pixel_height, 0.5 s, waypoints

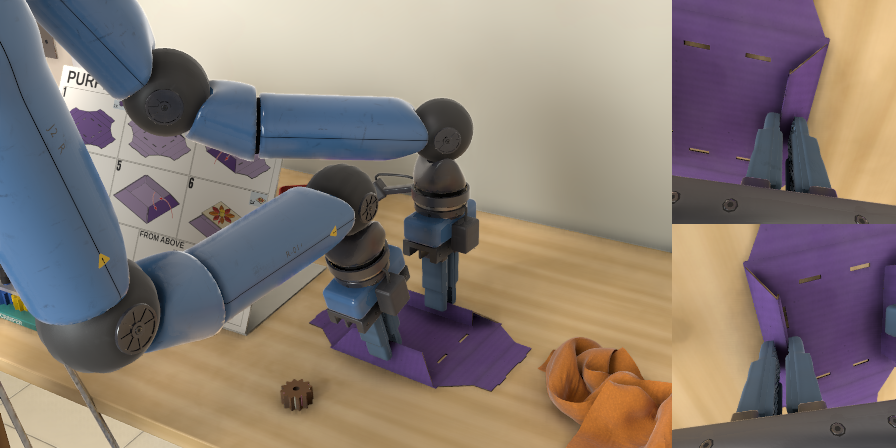R 9 680 971, 16 96 21, 59 -27 76, 11. L 85 683 1070, -3 100 -5, 61 5 79, 11. Base. Camera 710, -3 47 88, 100 7 0

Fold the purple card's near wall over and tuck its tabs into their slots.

R388341026483500513497 L437301020499500501498 B500500500
